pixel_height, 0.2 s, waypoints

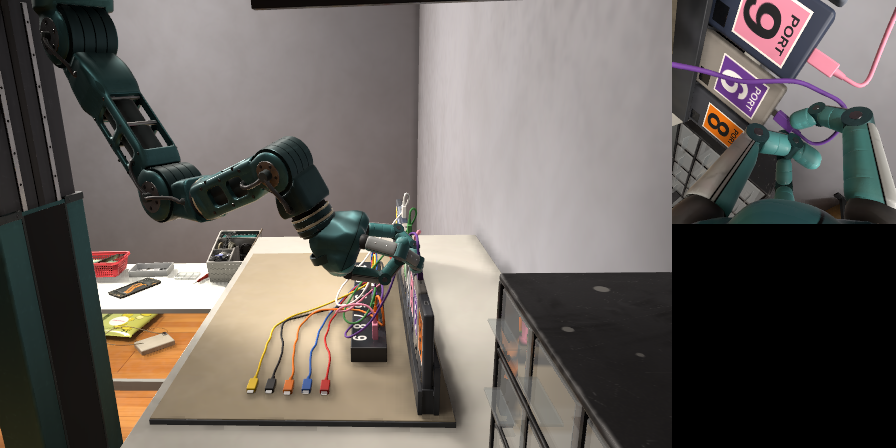R 110 269 690, 92 38 -6, 39 -92 1, 24, tips 0 29 107, 14 8 136, -14 8 135. Base. Camera 436, -1 27 96, 100 3 0

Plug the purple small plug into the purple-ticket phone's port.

R419274162500500501485t500500500i479488481m521488481 B500500500
